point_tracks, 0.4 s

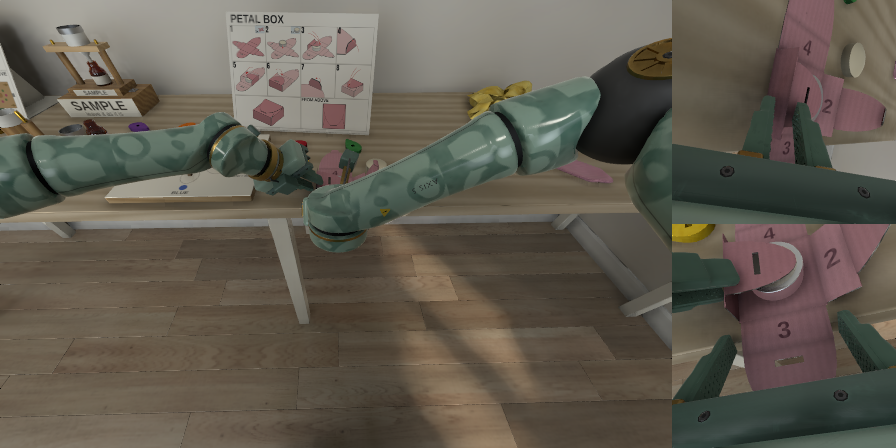R -1 -35 522, -2 -13 99, 100 -1 2, 96. L -51 -91 541, 54 13 83, 79 -41 -45, 19. Base. Head -1 48. Camera 379, 0 -67 -75
0: (335.8, 210.7, 0.403)
1: (307.5, 206.6, 0.521)
2: (361.6, 206.3, 0.523)
10: (270.8, 164.0, 0.442)
11: (318.6, 177.3, 0.533)
12: (305.6, 185.9, 0.550)
base: (0.000, 0.000, 0.000)
head: (-0.019, 0.842)

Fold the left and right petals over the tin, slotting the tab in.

0: (340.4, 207.7, 0.392)
1: (310.0, 204.0, 0.509)
2: (365.3, 204.1, 0.512)
10: (271.0, 164.4, 0.443)
11: (318.5, 177.8, 0.534)
12: (305.6, 186.2, 0.552)
head: (-0.017, 0.841)
